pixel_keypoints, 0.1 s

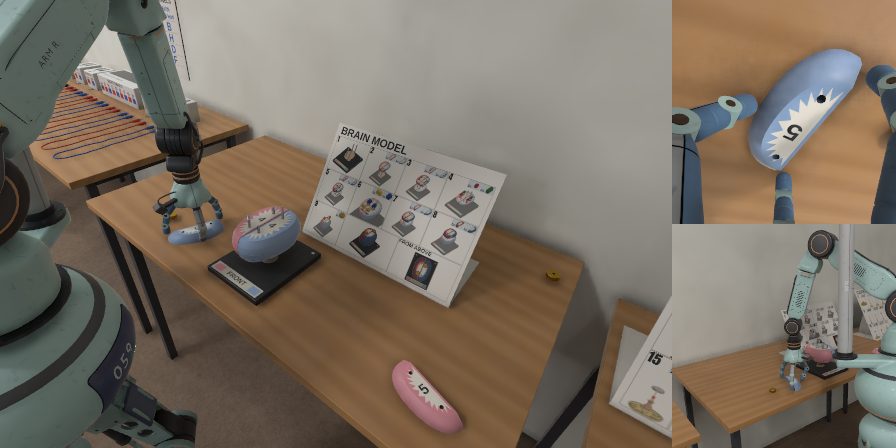R -356 14 946, -5 81 58, -55 -51 66, 111, tips 0 -34 146, 68 39 147, -68 39 147. Base. Camera 598, 4 -81 -58

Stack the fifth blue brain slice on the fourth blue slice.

R354452504370531505355492504t500500500i500500500m500500500 B500500500
